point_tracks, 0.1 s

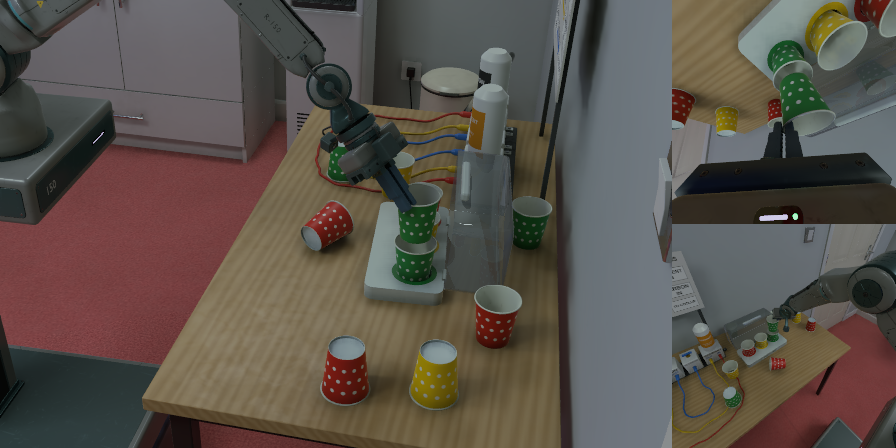R 113 -35 1327, 56 81 17, 60 -54 59, 4. Base. Camera 856, 2 -85 -53
0: (363.7, 139.8, 1.307)
1: (400.5, 205.1, 1.320)
2: (408.7, 197.4, 1.334)
base: (0.000, 0.000, 0.000)

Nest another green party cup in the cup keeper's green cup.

0: (363.7, 142.4, 1.309)
1: (401.0, 207.0, 1.324)
2: (407.9, 200.5, 1.336)
